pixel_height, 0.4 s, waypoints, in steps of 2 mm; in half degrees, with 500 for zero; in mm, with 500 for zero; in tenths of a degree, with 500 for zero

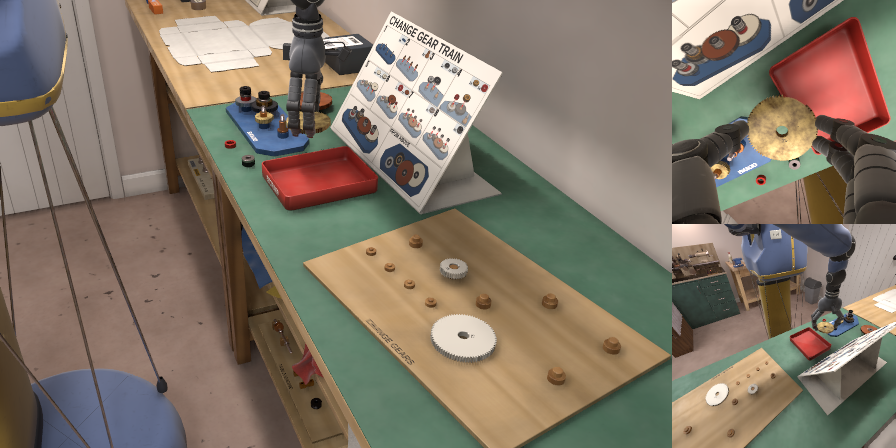R -54 600 1348, -1 100 1, -17 1 -98, 85, tips 0 -58 176, 15 49 178, -15 50 178. Base. Camera 1571, 0 54 84, 100 -1 0

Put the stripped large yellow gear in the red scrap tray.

R325135479499519499486t500515499i500488499m500488499 B500500500
